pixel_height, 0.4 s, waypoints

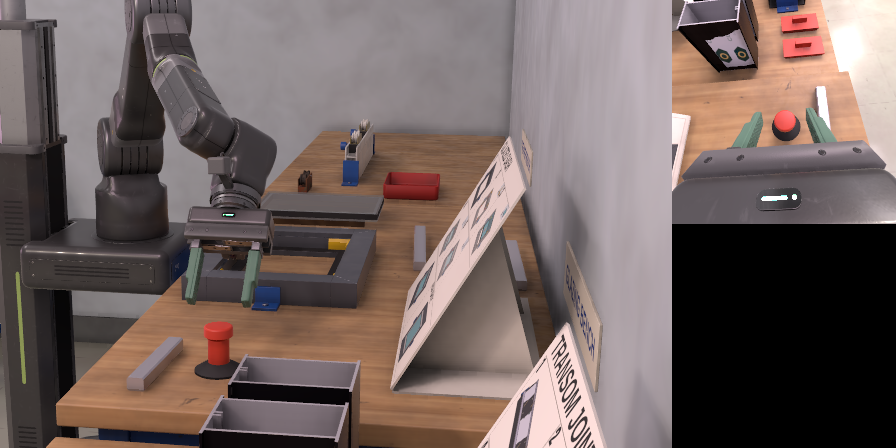R -146 394 1261, -9 72 -69, -99 0 12, 62. Base. Camera 495, 0 23 97, 100 -1 0

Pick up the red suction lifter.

R216339046499500500500 B500500500
